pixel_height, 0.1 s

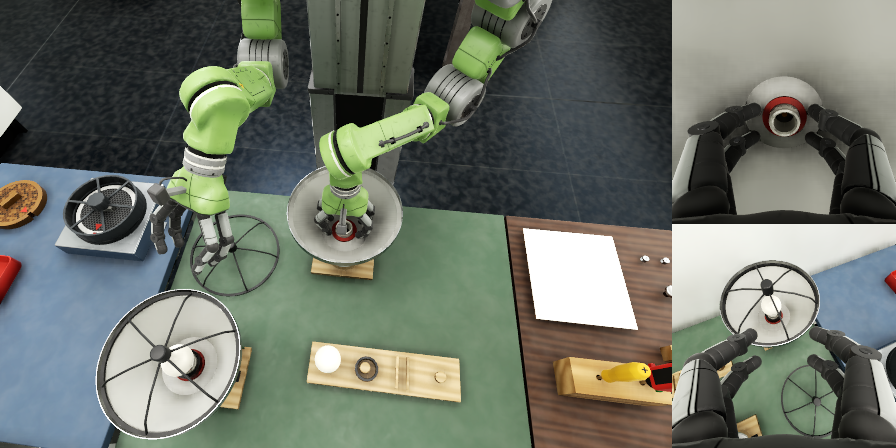R -257 550 250, -32 74 -59, -87 0 48, 57, tips 18 -37 146, 18 36 147, -18 36 147, -18 -36 147. L 7 726 396, -1 100 -1, -99 0 12, 51, tips 19 34 146, 18 -34 146, -18 -37 146, -18 34 146. Base. Camera 890, -1 88 48, 100 2 0

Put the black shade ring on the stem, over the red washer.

R187252340500500500501t500499500i500500500m500500500r500500500 L343216202499494502502t500501500i500499500m500502500r500500501 B500500500
